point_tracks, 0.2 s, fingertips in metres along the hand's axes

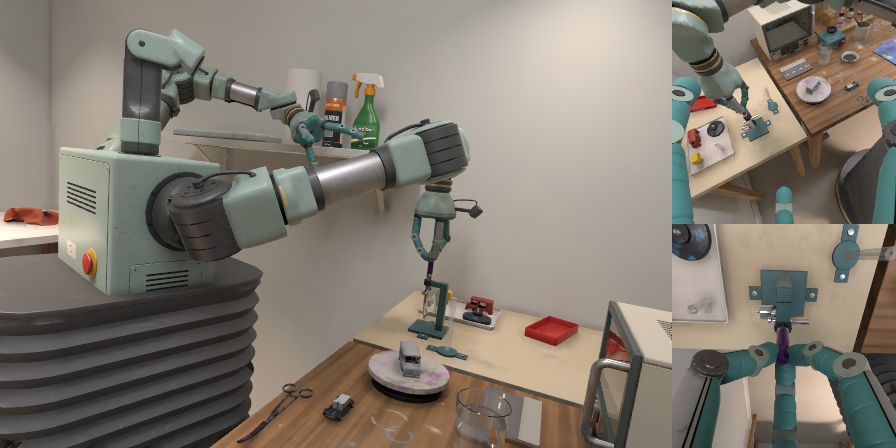R 217 73 1006, -9 99 14, -82 0 -58, 2, tips 0 -13 145, 8 6 144, -3 3 145. L -13 -170 1029, 54 63 -56, -55 -23 -80, 142, tips 0 82 147, 71 -41 147, -71 -41 147. Base. Camera 370, 9 -99 -14
0: (435.0, 203.2, 0.990)
1: (431.8, 254.3, 1.013)
2: (425.1, 254.7, 1.000)
3 thumb: (0.000, -0.013, 0.145)
4 index: (0.008, 0.006, 0.144)
5 middle: (-0.003, 0.003, 0.145)
10: (304.3, 126.1, 1.096)
11: (309.2, 138.2, 0.965)
12: (347.8, 163.2, 1.094)
13 thumb: (0.000, 0.082, 0.147)
14 index: (0.071, -0.041, 0.147)
15 middle: (-0.071, -0.041, 0.147)
base: (0.000, 0.000, 0.000)

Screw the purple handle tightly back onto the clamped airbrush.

0: (435.9, 203.0, 0.991)
1: (438.9, 255.2, 1.008)
2: (419.6, 253.3, 1.008)
3 thumb: (0.000, 0.011, 0.129)
4 index: (-0.019, -0.012, 0.120)
5 middle: (0.024, -0.015, 0.118)
10: (304.3, 126.0, 1.096)
11: (309.2, 138.2, 0.964)
12: (347.8, 163.1, 1.094)
